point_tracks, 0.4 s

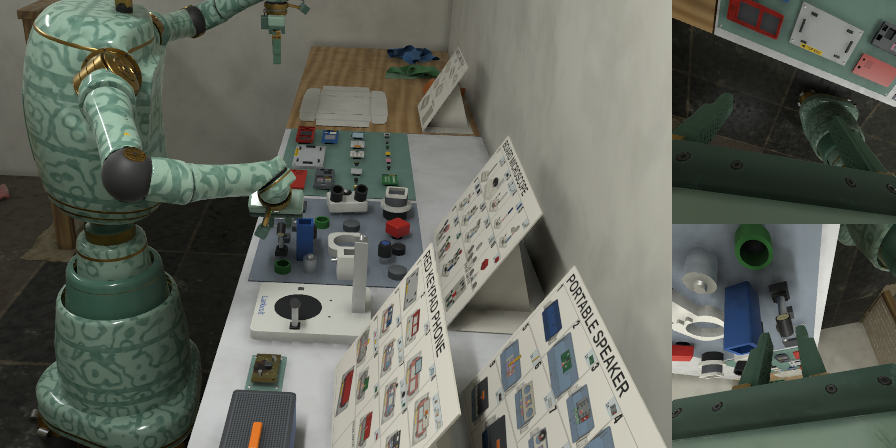R -124 -5 1639, 0 40 91, -100 -4 2, 27. L -176 -501 2198, -3 90 44, 10 45 -89, 110. Base. Camera 826, 3 -90 -44
0: (274.7, 197.2, 1.529)
1: (289.7, 221.3, 1.638)
2: (268.3, 220.4, 1.639)
10: (275.4, 12.5, 2.144)
11: (276.1, 59.4, 2.140)
12: (275.0, 48.7, 2.256)
base: (0.000, 0.000, 0.000)

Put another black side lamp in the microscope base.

0: (274.4, 197.1, 1.533)
1: (289.5, 221.0, 1.642)
2: (268.2, 220.1, 1.644)
10: (275.4, 12.6, 2.145)
11: (276.1, 59.4, 2.140)
12: (275.0, 48.7, 2.256)
base: (0.000, 0.000, 0.001)
